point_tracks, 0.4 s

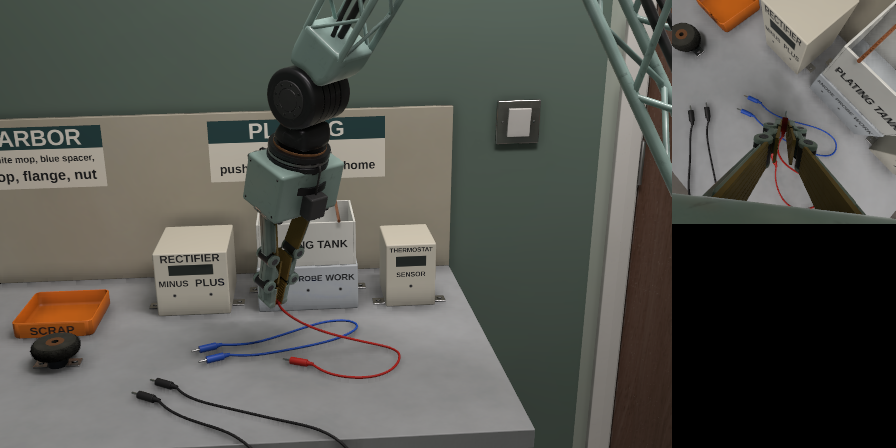R -99 104 1208, -18 83 52, 74 -24 63, 10. Base. Camera 584, -2 -95 -32
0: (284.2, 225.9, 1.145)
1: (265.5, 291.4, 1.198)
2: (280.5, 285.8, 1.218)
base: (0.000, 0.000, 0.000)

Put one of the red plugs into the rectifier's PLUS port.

0: (244.2, 225.8, 1.158)
1: (234.5, 286.9, 1.223)
2: (246.4, 284.7, 1.230)
